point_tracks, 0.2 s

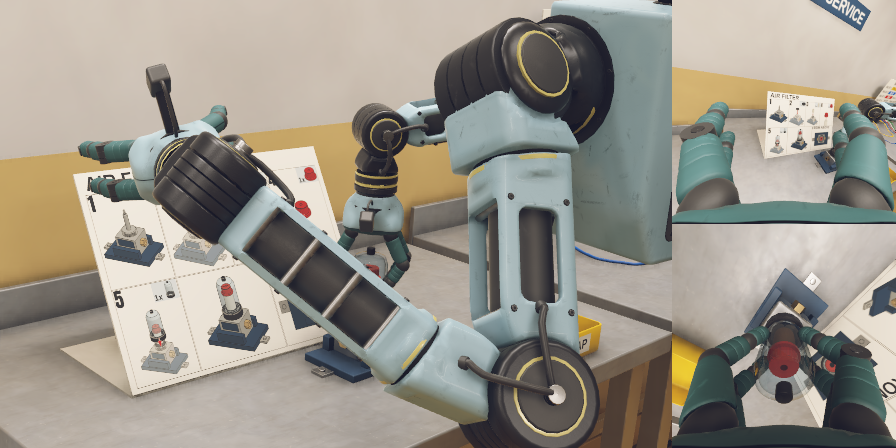R 46 84 1448, -6 96 27, -99 -10 13, 30, tips 19 -23 130, 19 23 131, -19 23 131, -19 -23 130. L -172 -73 1000, -33 -20 92, 92 -29 27, 112, tips 19 66 131, 19 -66 131, -19 -66 131, -19 66 131. Base. Camera 585, 6 -96 -27
0: (373.7, 200.7, 1.415)
1: (385.1, 284.5, 1.444)
2: (350.4, 280.7, 1.451)
3: (0.019, -0.023, 0.130)
4: (0.019, 0.023, 0.131)
5: (-0.019, 0.023, 0.131)
6: (-0.019, -0.023, 0.130)
10: (183.6, 167.4, 0.890)
11: (223.1, 130.5, 1.018)
12: (93.4, 167.2, 0.982)
13: (0.019, 0.066, 0.131)
14: (0.019, -0.066, 0.131)
15: (-0.019, -0.066, 0.131)
16: (-0.019, 0.066, 0.131)
base: (0.000, 0.000, 0.000)

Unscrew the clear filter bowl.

0: (373.3, 199.7, 1.415)
1: (379.9, 283.0, 1.445)
2: (355.1, 280.2, 1.450)
3: (0.019, -0.016, 0.128)
4: (0.019, 0.011, 0.127)
5: (-0.019, 0.011, 0.127)
6: (-0.019, -0.011, 0.126)
10: (183.5, 167.8, 0.889)
11: (223.0, 130.7, 1.017)
12: (93.2, 167.3, 0.982)
